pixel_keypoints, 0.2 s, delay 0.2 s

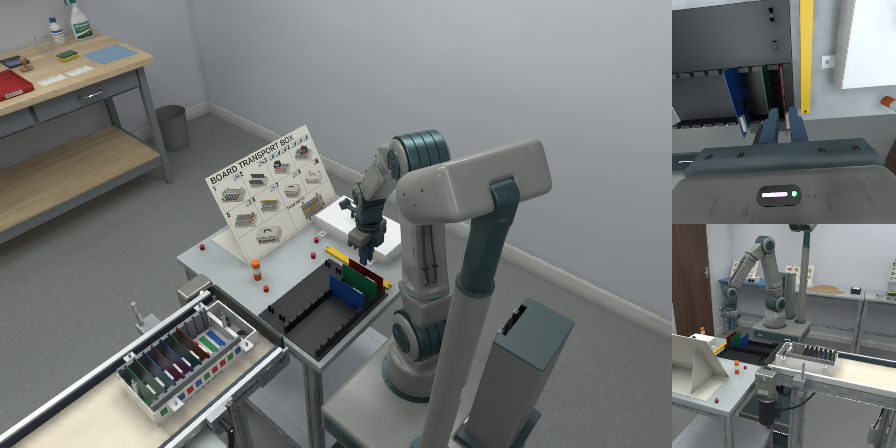R 84 96 1388, 0 76 65, 65 -49 57, 15. Base. Camera 1090, -1 -76 -65

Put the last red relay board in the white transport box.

R530510510524563509532553509 B500500500
